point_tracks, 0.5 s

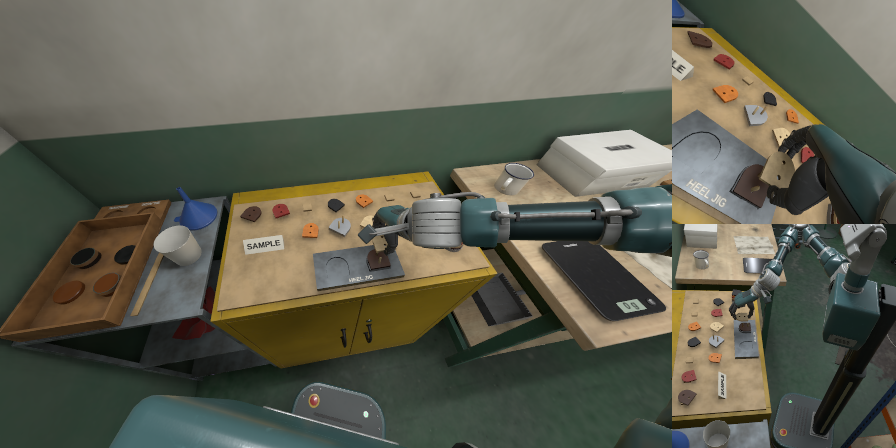R 119 41 559, 1 62 79, -19 -77 61, 47, tips 16 18 124, 24 79 125, 6 79 125, -10 43 56, -22 41 51. Base. Head 12 51. Camera 559, 0 -63 -78
0: (392.3, 207.2, 0.464)
1: (387.4, 250.9, 0.539)
2: (378.7, 229.1, 0.579)
3: (0.016, 0.018, 0.124)
4: (0.024, 0.079, 0.125)
5: (0.006, 0.079, 0.125)
6: (-0.010, 0.043, 0.056)
7: (-0.022, 0.041, 0.051)
base: (0.000, 0.000, 0.000)
head: (0.204, 0.887)

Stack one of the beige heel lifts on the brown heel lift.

0: (387.8, 217.1, 0.467)
1: (382.5, 256.8, 0.546)
2: (376.0, 239.5, 0.577)
3: (0.018, 0.047, 0.116)
4: (0.022, 0.064, 0.123)
5: (0.006, 0.063, 0.121)
6: (-0.010, 0.044, 0.056)
7: (-0.021, 0.041, 0.051)
